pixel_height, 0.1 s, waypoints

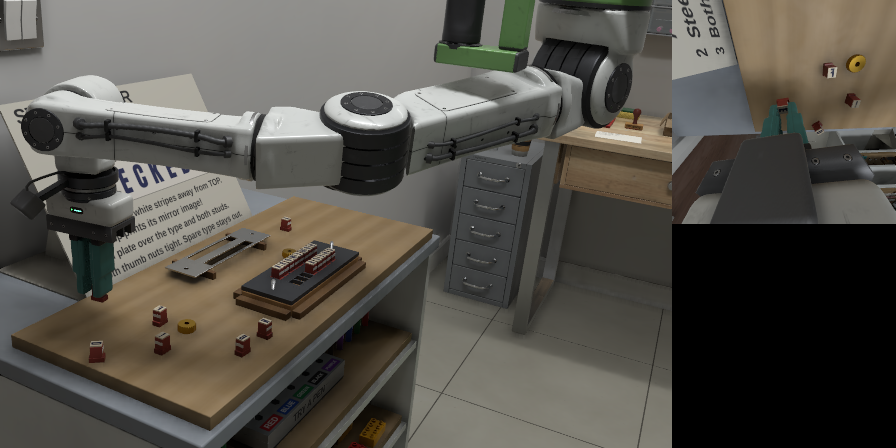R -282 410 811, 0 100 0, 94 0 -33, 13. Base. Camera 487, 2 35 93, 100 -7 0

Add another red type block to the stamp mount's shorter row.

R145262097500500500487 B500500500
